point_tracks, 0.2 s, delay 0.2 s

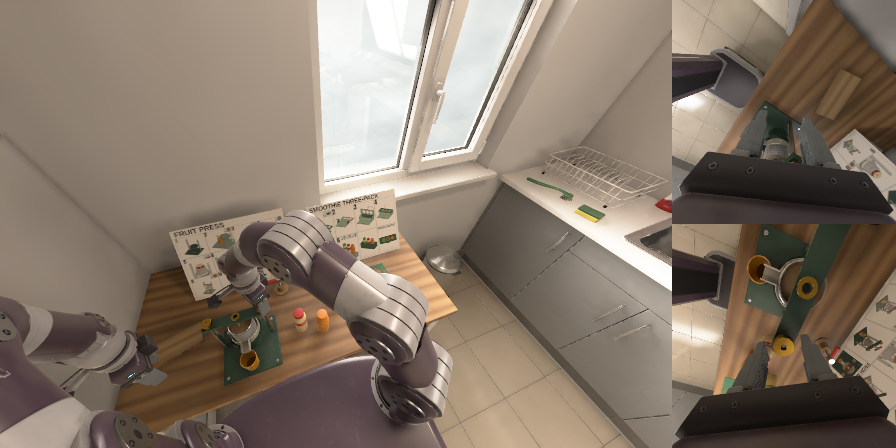R -235 248 687, 0 72 70, -78 -44 45, 46. L -439 350 541, 0 70 71, -71 -50 49, 46. Base. Camera 878, 0 -71 -71
0: (247.5, 283.2, 0.603)
1: (265.2, 310.5, 0.672)
2: (251.8, 297.5, 0.702)
10: (119.3, 353.7, 0.456)
11: (149.2, 357.0, 0.557)
12: (157.7, 379.5, 0.525)
base: (0.000, 0.000, 0.000)

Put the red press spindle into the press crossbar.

0: (257.5, 273.3, 0.575)
1: (274.3, 303.2, 0.643)
2: (260.9, 289.1, 0.675)
10: (119.2, 354.0, 0.455)
11: (149.2, 357.2, 0.557)
12: (157.7, 379.8, 0.524)
